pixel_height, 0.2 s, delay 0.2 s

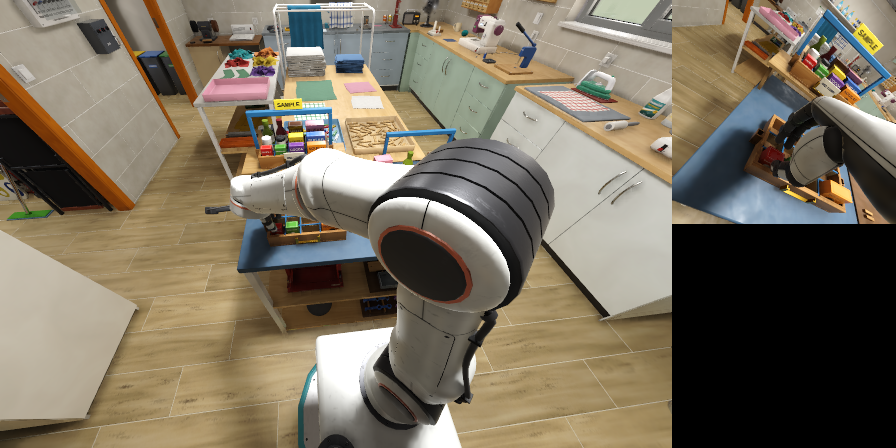R -211 576 501, -1 100 6, -7 -6 100, 32, tips 21 40 177, 34 93 178, 9 93 178, -14 57 93, -30 55 84. Base. Camera 686, 0 76 65, 100 0 0

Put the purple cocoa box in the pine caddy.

R277218117500500500504t501498500i500502500m500502500r500500500l500500500 B500500500
